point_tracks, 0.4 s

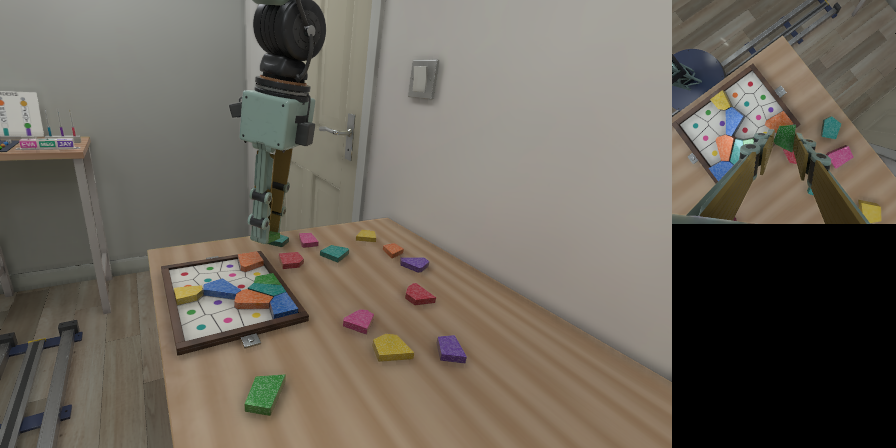R -132 3 693, -18 90 39, 30 -33 89, 38. Camera 356, 7 -93 -37
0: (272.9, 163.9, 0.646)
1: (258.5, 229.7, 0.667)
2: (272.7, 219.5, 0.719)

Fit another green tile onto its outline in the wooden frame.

0: (253.9, 163.5, 0.637)
1: (242.4, 231.0, 0.656)
2: (250.8, 220.2, 0.707)
